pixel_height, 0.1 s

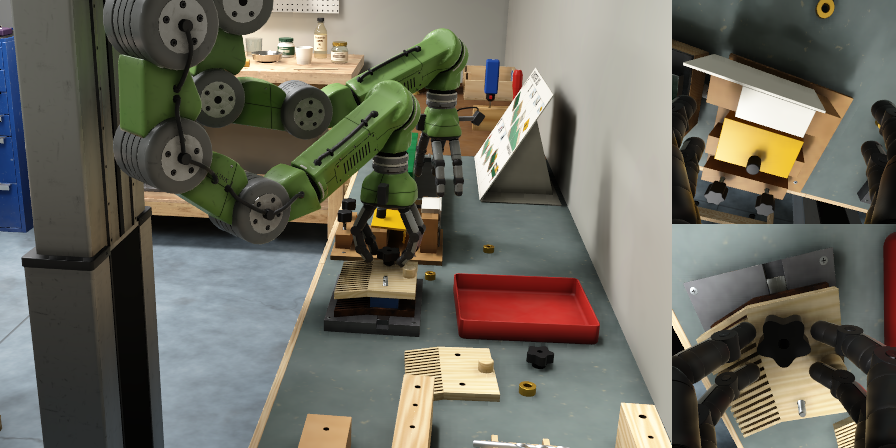R 95 529 1405, 0 100 0, 95 0 -31, 40, tips 19 -28 147, 18 28 147, -18 28 147, -18 -28 147. L 210 476 1689, 0 100 0, 20 0 -98, 126, tips 18 74 147, 18 -74 147, -18 -74 147, -18 74 147. Base. Camera 620, 0 32 95, 100 -1 0

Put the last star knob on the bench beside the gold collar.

R387252091500499500487t500509500i500491500m500492500r500509500 L437178144 B500500500
